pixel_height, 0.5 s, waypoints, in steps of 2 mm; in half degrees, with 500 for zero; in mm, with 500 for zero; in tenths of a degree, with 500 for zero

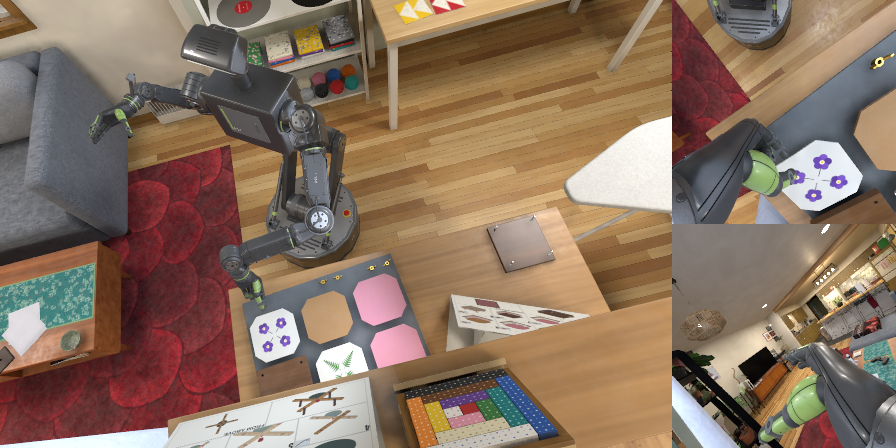R -908 1016 825, 22 8 -97, -92 -32 -24, 96, tips 15 -12 123, 21 106 124, 4 106 125, -13 107 122, -28 104 102. L -428 1307 295, 27 50 -82, 15 -86 -48, 8, tips 15 -30 124, 15 -62 126, 6 -44 75, -10 -40 66, -21 -39 60. Base. Camera 2226, -12 91 40, 99 14 0

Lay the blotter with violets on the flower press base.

R111134605500500500500 L267310442499500500501t500500500i500499500m500500499r500500500l500500500
